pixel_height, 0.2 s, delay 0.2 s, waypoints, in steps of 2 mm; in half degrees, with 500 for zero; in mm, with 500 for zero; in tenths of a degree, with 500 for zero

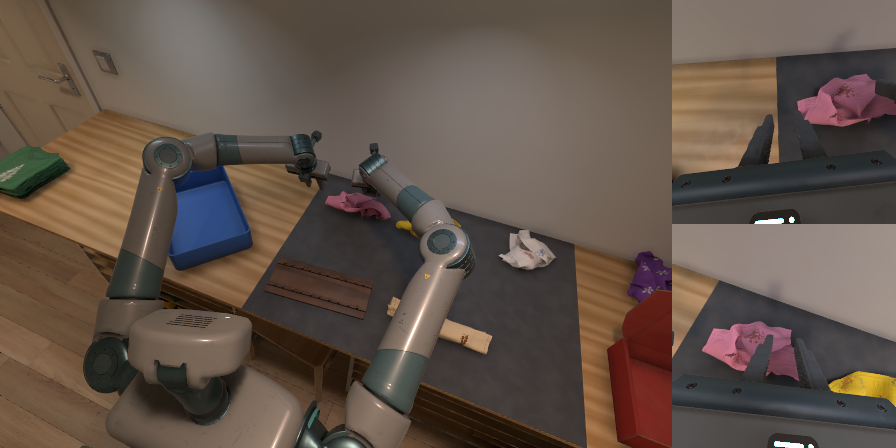R 153 836 913, 10 83 55, 98 0 -17, 36. L -42 828 934, 14 88 45, 96 -1 -29, 35. Base. Camera 1820, 3 74 67, 100 -3 0

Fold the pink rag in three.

R373191477484505504497 L314184495500500500500 B500500500
